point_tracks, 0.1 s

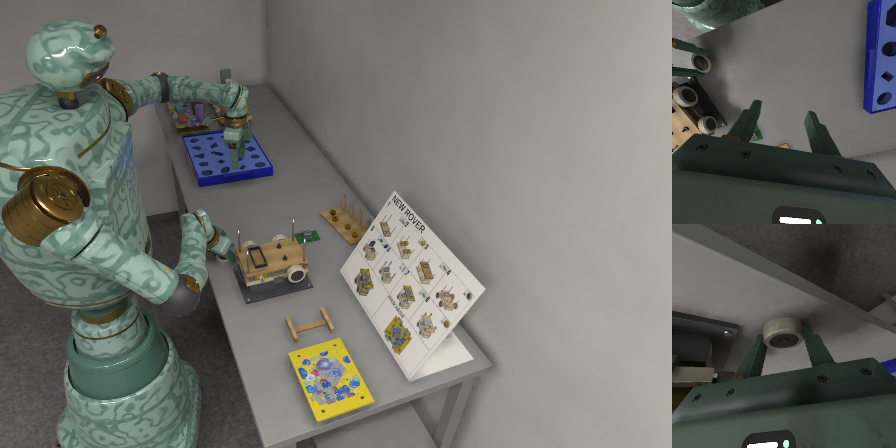R -339 96 1502, 17 44 88, -90 -30 32, 50. L -309 -204 1562, -6 80 59, 12 -59 80, 61. Base. Camera 1008, 6 -80 -59
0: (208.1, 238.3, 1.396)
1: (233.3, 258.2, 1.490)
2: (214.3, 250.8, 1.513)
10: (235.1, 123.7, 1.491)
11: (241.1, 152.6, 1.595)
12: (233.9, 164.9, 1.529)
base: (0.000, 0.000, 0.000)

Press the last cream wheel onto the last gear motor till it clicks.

0: (208.2, 238.4, 1.397)
1: (231.9, 257.7, 1.493)
2: (216.1, 251.5, 1.512)
10: (235.1, 123.7, 1.491)
11: (241.1, 152.6, 1.595)
12: (233.9, 164.9, 1.530)
